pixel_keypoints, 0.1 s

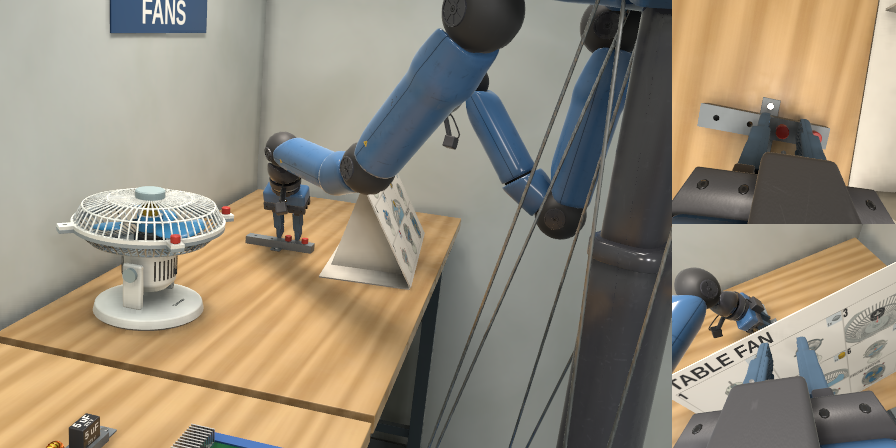R 108 -188 1603, -73 44 52, 49 -20 85, 30. L -108 18 1698, 2 79 61, 97 14 -20, 32. Base. Camera 1376, 8 -96 -27

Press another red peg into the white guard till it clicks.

R592327500 L450450500463514500442510500 B500500500
